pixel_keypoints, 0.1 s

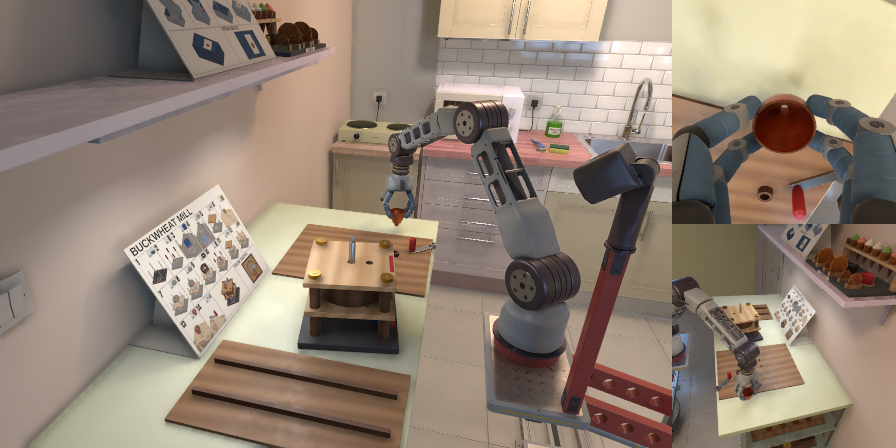R 219 -41 1654, -2 90 43, 100 -2 7, 38, tips 19 -27 147, 18 27 146, -18 28 146, -18 -26 146. Base. Camera 746, 1 -90 -43

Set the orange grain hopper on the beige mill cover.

R562418476554468476566467477t500513497i500483495m500483495r500516496 B500500500
